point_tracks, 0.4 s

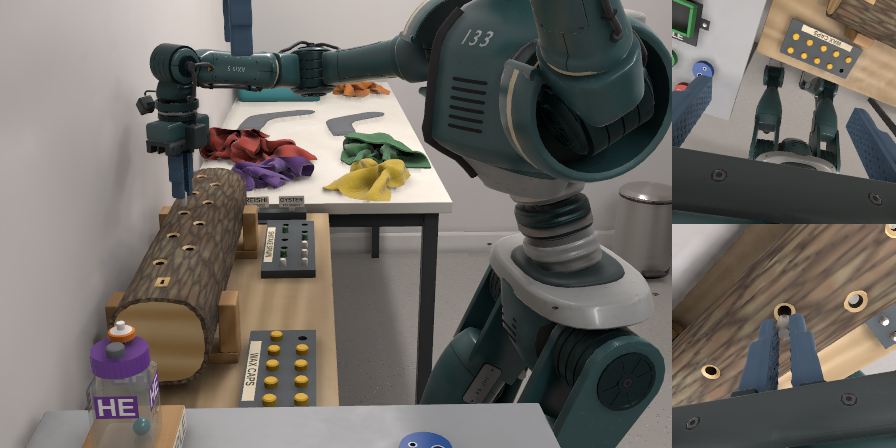R -258 -58 1300, -1 94 33, 45 -29 84, 11. L -102 -194 800, 0 94 34, -18 -33 93, 110. Base. Camera 571, 0 -94 -34
0: (177.1, 117.9, 1.260)
1: (175.6, 190.9, 1.287)
2: (186.8, 186.3, 1.312)
10: (231.0, -89.7, 0.759)
11: (232.7, 29.2, 0.860)
12: (240.9, 42.8, 0.739)
base: (0.000, 0.000, 0.000)

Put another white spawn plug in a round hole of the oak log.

0: (178.0, 133.2, 1.269)
1: (177.5, 205.0, 1.298)
2: (186.9, 200.8, 1.320)
10: (230.9, -89.7, 0.759)
11: (232.6, 29.2, 0.860)
12: (240.8, 42.8, 0.740)
